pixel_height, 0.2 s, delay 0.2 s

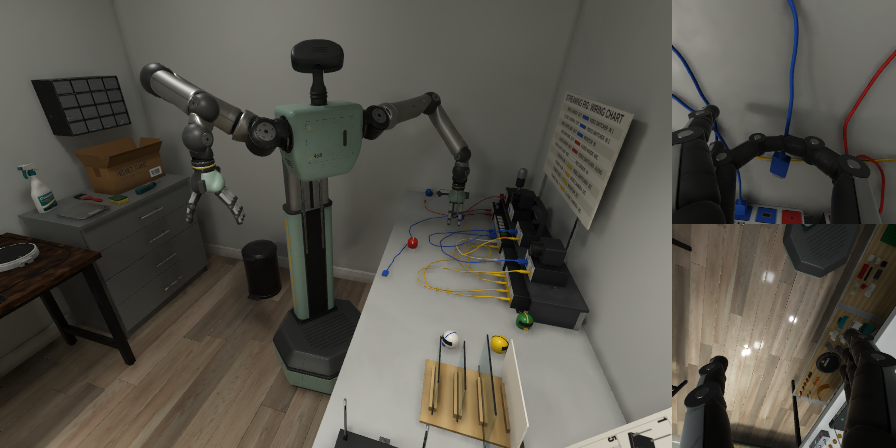R -367 417 852, 0 100 0, 100 0 8, 126, tips 0 -75 145, 23 74 147, 0 74 147, -23 74 147. L 574 724 1438, -1 100 -5, 29 5 95, 0, tips 0 9 129, 23 -78 145, 0 -5 131, -23 -78 145. Base. Camera 764, -1 46 89, 100 2 0

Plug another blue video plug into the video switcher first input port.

R214216347500500500500i500500500m500500500r500500500 L444219013501487499500t500478481i500499501m500532467r500500500
